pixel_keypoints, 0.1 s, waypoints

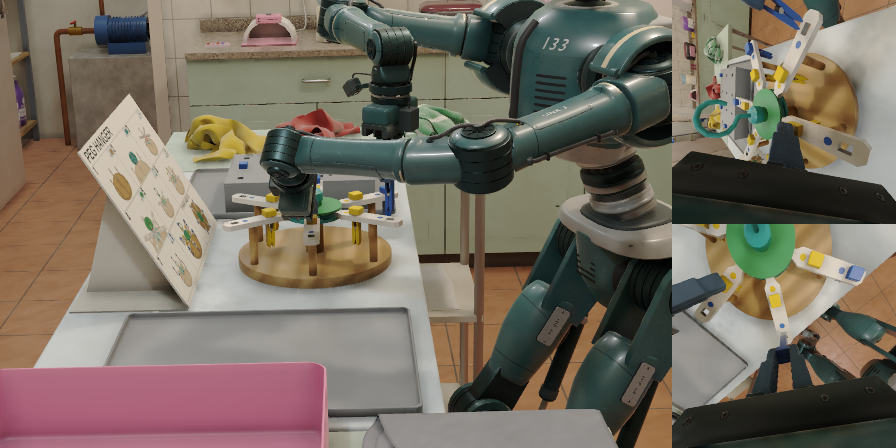R 89 -84 1849, 1 95 32, 51 -28 81, 17. L -41 -29 1855, 18 37 91, -10 93 -36, 0. Base. Camera 697, -3 -95 -32

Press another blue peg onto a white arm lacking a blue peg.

R552317500549425504555421496 L458429500474484499475462500 B500500500
